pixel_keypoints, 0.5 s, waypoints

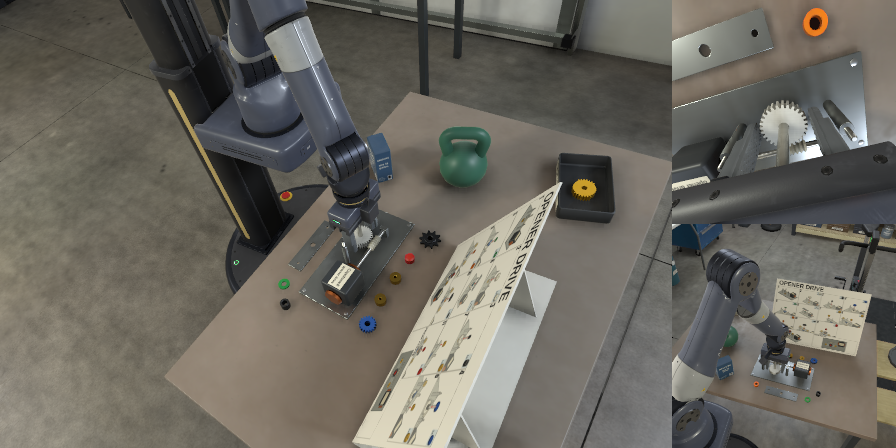R 51 22 970, 16 62 77, 57 -70 44, 56. Base. Camera 1541, -17 -61 -77

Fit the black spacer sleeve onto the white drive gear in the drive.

R509419435 B500500500
